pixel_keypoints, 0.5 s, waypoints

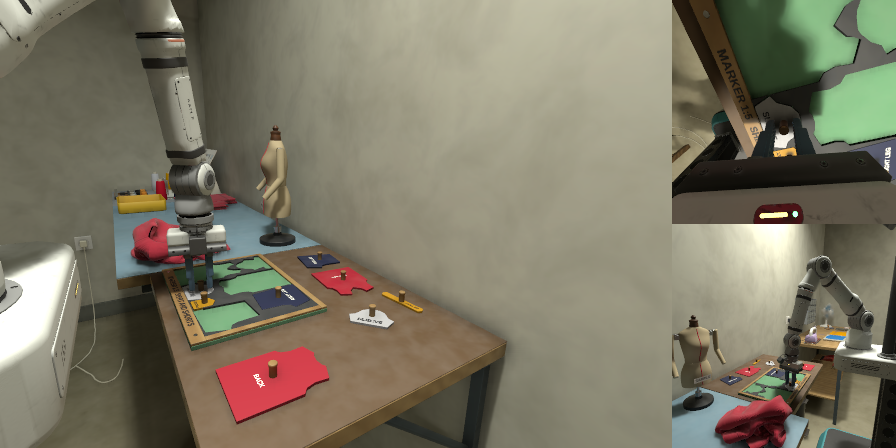R -292 127 731, -2 97 24, 92 -7 39, 24. Base. Camera 336, 2 -97 -24

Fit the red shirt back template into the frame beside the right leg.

R368484420358573420386569427 B500500500
